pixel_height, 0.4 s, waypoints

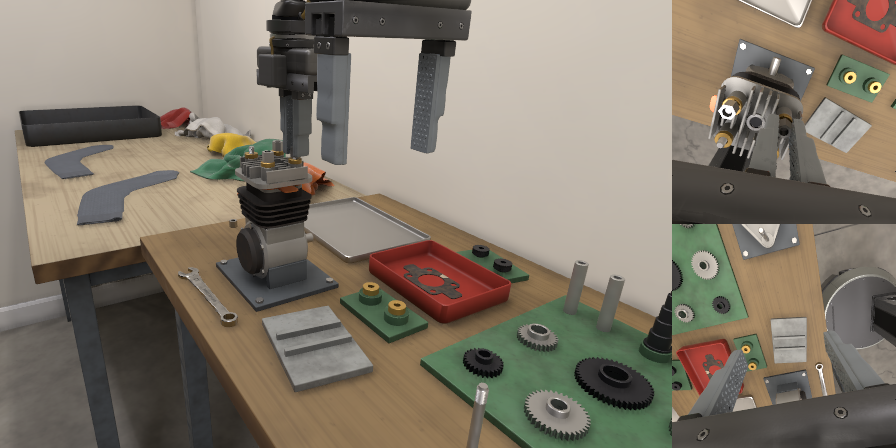R 37 73 357, 0 100 0, -84 0 -54, 76. L -49 137 617, 0 100 0, 65 0 -76, 12. Base. Camera 339, 1 37 93, 100 -3 0

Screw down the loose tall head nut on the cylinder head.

R381139266500500500500 L294145202500610500488 B500500500
